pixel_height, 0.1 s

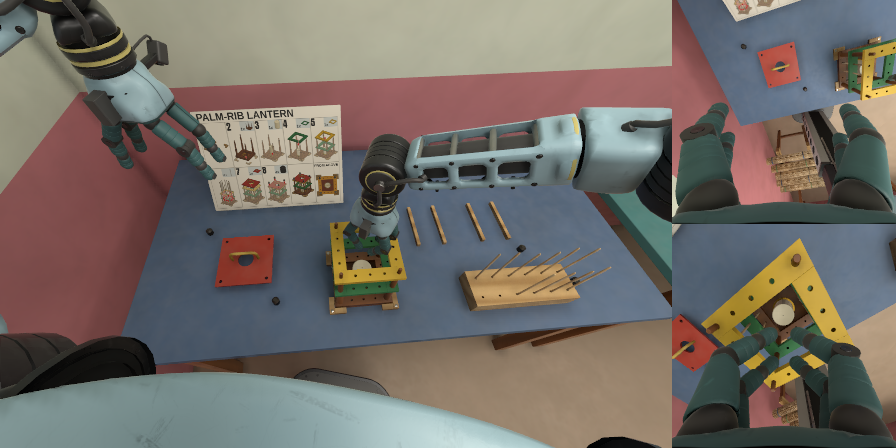R 71 496 282, -1 100 1, 86 1 -50, 12, tips 19 -14 131, 19 14 131, -19 14 131, -19 -14 131. L -248 285 306, 0 100 0, 98 0 -17, 112, tips 19 66 131, 19 -66 131, -19 -66 131, -19 66 131. Base. Camera 719, 0 84 55, 100 0 0

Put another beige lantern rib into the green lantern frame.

R403245227499500499499t500500500i500500500m500500500r500500500 L171157434500500500500 B500500500
